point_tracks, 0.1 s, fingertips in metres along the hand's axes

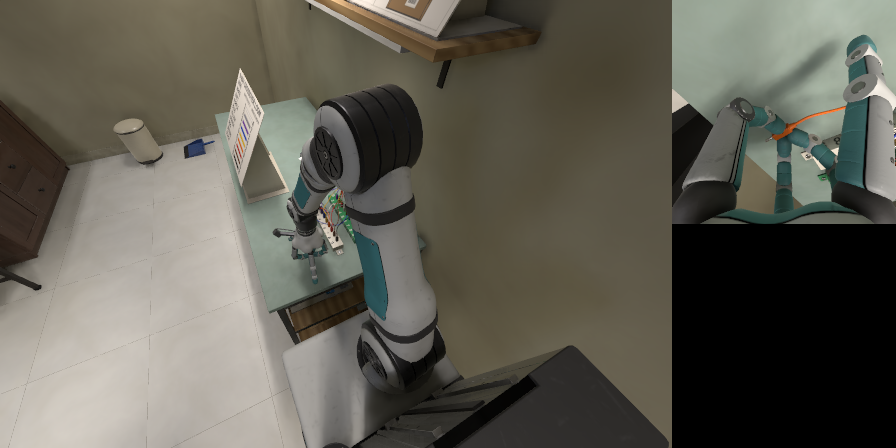R -90 110 858, 0 63 78, 86 -40 32, 8, tips 0 -11 132, 98 -32 141, 7 10 132, -7 10 132, -97 -32 141. Base. Head -25 51. Camera 780, 0 -63 -78
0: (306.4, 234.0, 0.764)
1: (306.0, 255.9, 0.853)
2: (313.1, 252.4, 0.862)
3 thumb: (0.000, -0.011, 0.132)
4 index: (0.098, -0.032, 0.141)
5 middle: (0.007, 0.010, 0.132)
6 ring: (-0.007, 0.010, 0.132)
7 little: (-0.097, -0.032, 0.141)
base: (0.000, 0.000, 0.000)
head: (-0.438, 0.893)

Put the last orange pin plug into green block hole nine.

0: (298.4, 231.5, 0.744)
1: (299.6, 253.0, 0.837)
2: (305.3, 251.8, 0.840)
3 thumb: (0.000, -0.009, 0.130)
4 index: (0.094, -0.031, 0.143)
5 middle: (0.006, 0.008, 0.130)
6 ring: (-0.006, 0.008, 0.131)
7 little: (-0.093, -0.030, 0.144)
